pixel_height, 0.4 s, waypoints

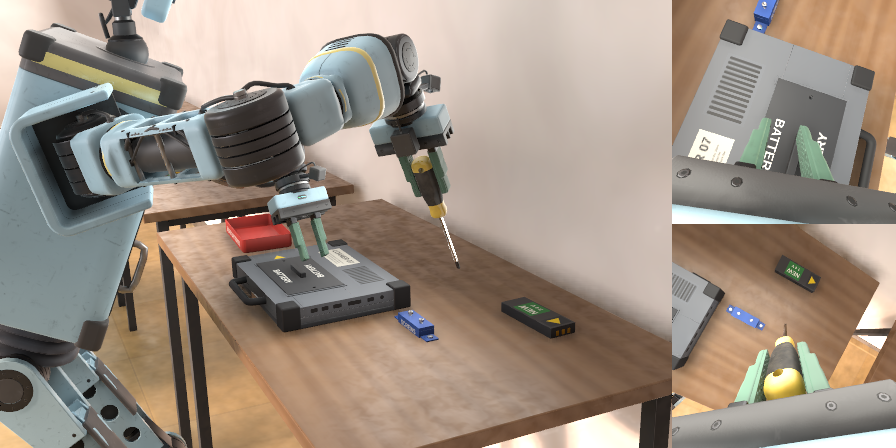R 132 301 1226, 31 93 19, 88 -20 -43, 33. L -66 493 1512, 26 87 -43, -88 2 -48, 32. Base. Camera 584, -1 28 96, 100 5 0

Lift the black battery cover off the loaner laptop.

R430185283500500500467 L293250086499512502500 B500500500
